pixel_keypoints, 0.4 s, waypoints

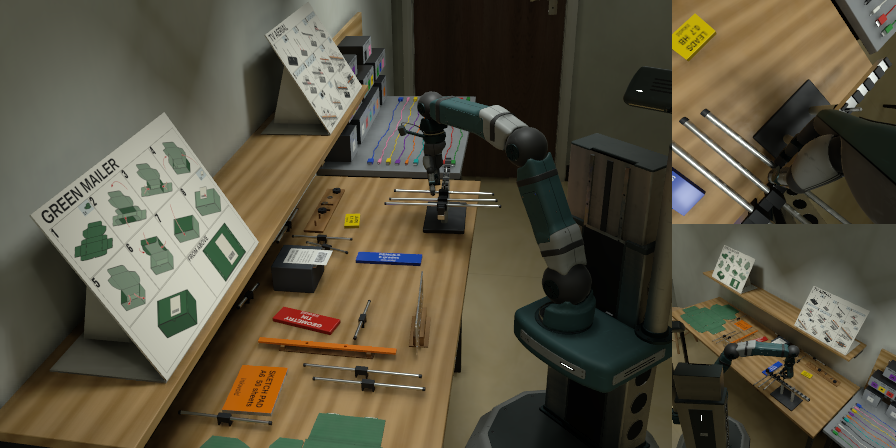R 273 -97 2113, 0 96 -27, 22 26 94, 0, tips 14 38 125, 16 56 126, 7 45 63. Base. Camera 1025, -7 -89 -45

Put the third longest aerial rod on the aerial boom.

R594389501595447501595450501t501509497i501492497m500500500
